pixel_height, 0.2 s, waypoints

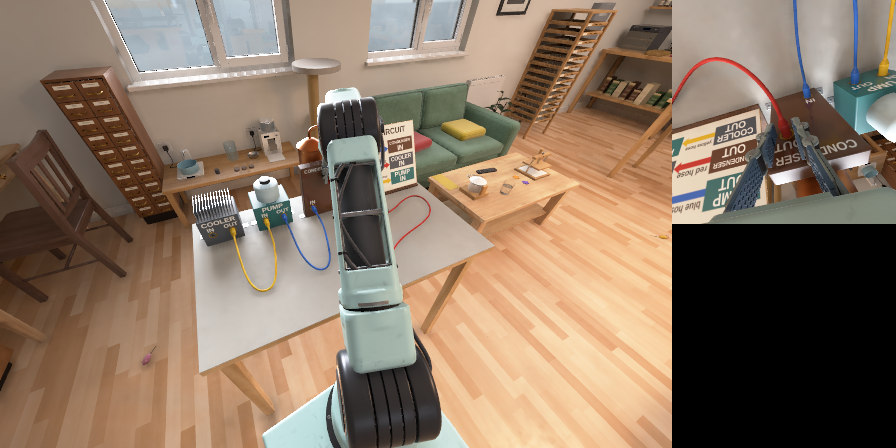R -20 509 794, -11 96 26, -92 0 -39, 29. Base. Camera 704, 0 69 73, 100 0 0

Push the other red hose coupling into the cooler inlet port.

R332175210500491500500 B500500500
